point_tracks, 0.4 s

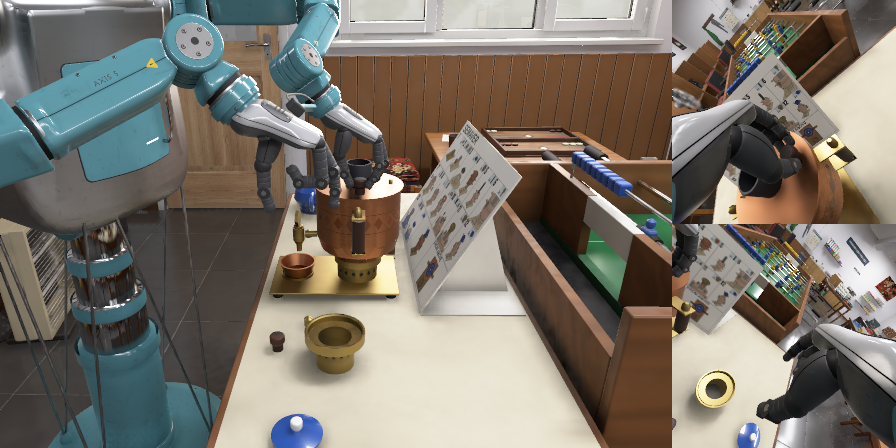R -45 -31 676, 9 91 39, 99 -5 -12, 47, tips 15 4 124, 15 89 125, 6 44 74. L 42 -77 921, 1 92 40, -100 3 -3, 18, tips 16 -31 124, 24 -63 125, 7 -64 125. Base. Camera 529, -1 -92 -40
0: (288.3, 107.2, 0.629)
1: (275.0, 201.0, 0.680)
2: (325.7, 198.1, 0.673)
3: (0.015, 0.004, 0.124)
4: (0.015, 0.089, 0.125)
5: (0.006, 0.044, 0.074)
10: (359.0, 111.8, 0.873)
11: (347.8, 179.8, 0.921)
12: (369.1, 179.4, 0.922)
13: (0.016, -0.031, 0.124)
14: (0.024, -0.063, 0.125)
15: (0.007, -0.064, 0.125)
base: (0.000, 0.000, 0.000)

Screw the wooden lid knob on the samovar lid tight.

0: (288.5, 107.6, 0.629)
1: (275.0, 201.4, 0.680)
2: (325.9, 198.5, 0.673)
3: (0.016, 0.004, 0.124)
4: (0.015, 0.090, 0.125)
10: (359.0, 112.3, 0.874)
11: (353.5, 178.4, 0.930)
12: (362.8, 181.5, 0.915)
13: (0.016, -0.038, 0.122)
14: (0.023, -0.060, 0.124)
15: (0.006, -0.061, 0.124)
